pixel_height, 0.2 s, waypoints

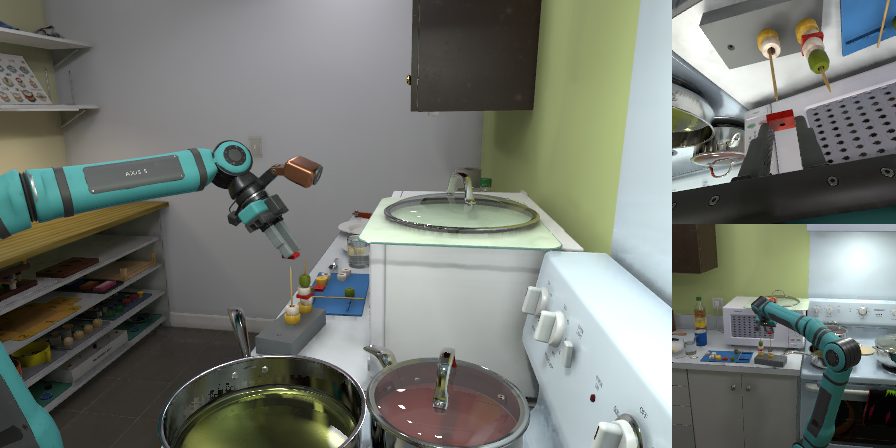R -102 287 985, 58 79 -21, 35 0 94, 27. Base. Camera 491, 0 23 97, 100 2 0

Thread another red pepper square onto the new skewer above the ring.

R289254193500500500495 B500500500
